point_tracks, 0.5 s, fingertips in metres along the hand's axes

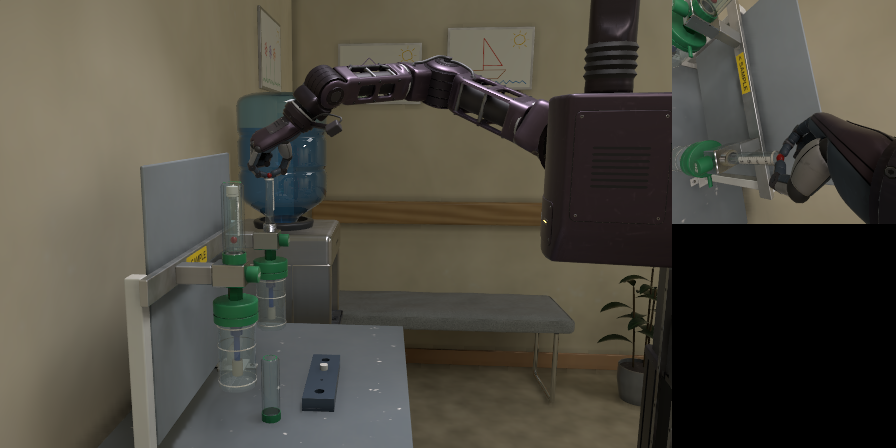R -132 -87 1082, -17 83 52, -91 7 -41, 2, tips 15 26 90, 16 45 91, 6 37 57, -9 34 52, -18 33 46. Base. Camera 519, 0 -99 -16
0: (272.6, 117.5, 1.019)
1: (270.7, 176.5, 1.086)
2: (259.5, 177.0, 1.077)
3 thumb: (0.015, 0.026, 0.090)
4 index: (0.016, 0.045, 0.091)
5 middle: (0.006, 0.037, 0.057)
6 ring: (-0.009, 0.034, 0.052)
7 little: (-0.018, 0.033, 0.046)
base: (0.000, 0.000, 0.000)

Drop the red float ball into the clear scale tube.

0: (274.2, 111.1, 1.013)
1: (274.0, 170.8, 1.082)
2: (258.9, 171.3, 1.070)
3 thumb: (0.015, 0.020, 0.091)
4 index: (0.016, 0.051, 0.092)
6 ring: (-0.009, 0.034, 0.051)
